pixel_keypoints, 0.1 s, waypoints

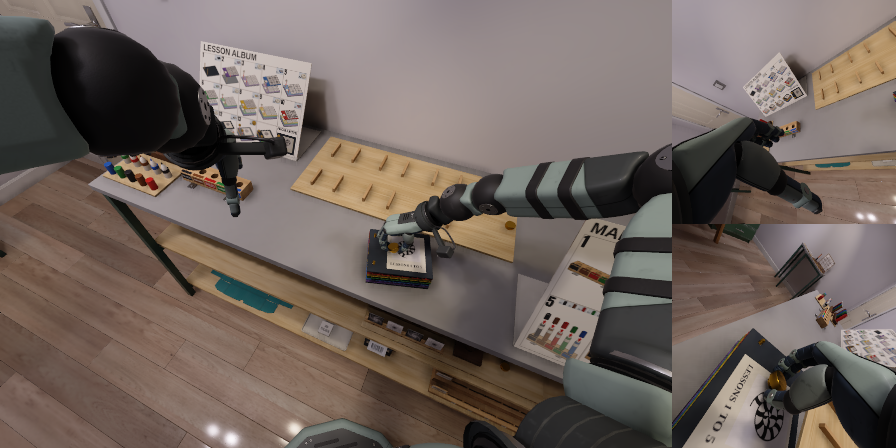R 138 56 714, 0 64 77, -94 -26 21, 19, tips 13 22 105, 20 55 105, 5 54 105, -9 34 54. L -148 -57 440, 0 63 77, 21 76 -62, 81, tips 13 10 103, 18 -89 104, 3 -89 105, -11 -90 102. Base. Camera 1457, 0 -63 -77

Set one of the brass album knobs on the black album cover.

R566484500565537500547529501t500499500i500501500m500500500r500500500 L372328500399478500399408500 B500500500
